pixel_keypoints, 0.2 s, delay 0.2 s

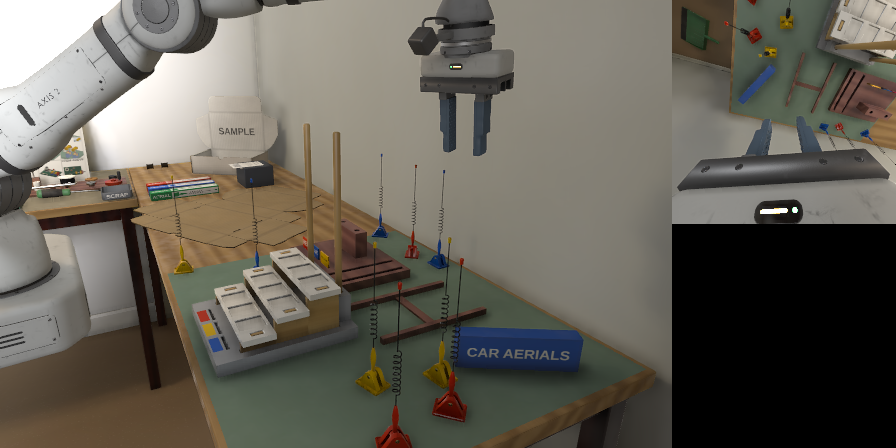R 178 -111 652, 10 91 41, -73 -22 65, 35. Base. Camera 431, -1 -95 -33

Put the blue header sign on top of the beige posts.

R662317483680455473649442490 B500500500
